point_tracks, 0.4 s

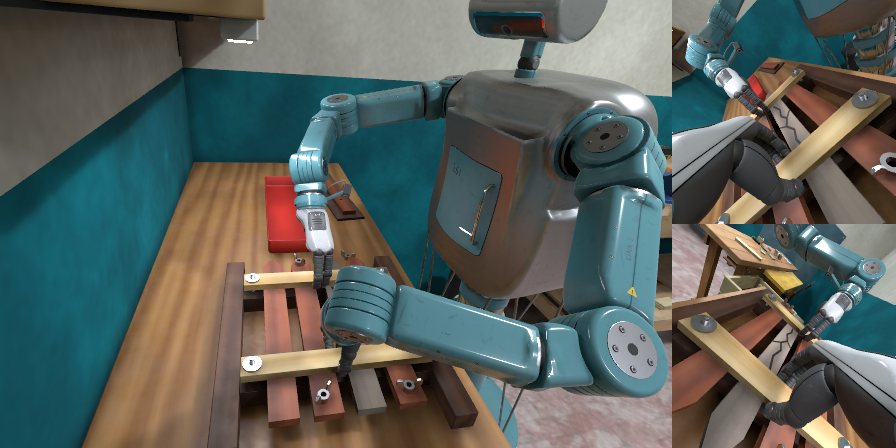R -35 106 755, -8 88 48, 19 48 -86, 31, tips 16 24 124, 21 69 125, 4 70 125. L 5 207 575, -8 88 47, 20 48 -86, 31, tips 15 -23 124, 21 -69 125, 4 -70 125. Base. Camera 520, 8 -88 -47
0: (321.6, 223.4, 0.698)
1: (316.3, 266.9, 0.777)
2: (320.0, 281.8, 0.733)
3: (0.016, 0.024, 0.124)
4: (0.021, 0.069, 0.125)
5: (0.004, 0.070, 0.125)
10: (345.5, 294.9, 0.518)
11: (341.8, 367.9, 0.553)
12: (335.2, 342.3, 0.597)
13: (0.015, -0.023, 0.124)
14: (0.021, -0.069, 0.125)
15: (0.004, -0.070, 0.125)
base: (0.000, 0.000, 0.000)

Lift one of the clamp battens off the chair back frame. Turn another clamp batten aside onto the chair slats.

0: (322.1, 213.9, 0.689)
1: (317.3, 261.1, 0.761)
2: (319.9, 271.2, 0.730)
3: (0.018, 0.048, 0.117)
4: (0.020, 0.050, 0.119)
5: (0.004, 0.060, 0.122)
10: (346.4, 287.9, 0.513)
11: (341.4, 358.0, 0.554)
12: (336.7, 340.4, 0.584)
13: (0.017, -0.047, 0.117)
14: (0.021, -0.051, 0.120)
15: (0.005, -0.060, 0.122)
base: (0.000, 0.000, 0.001)
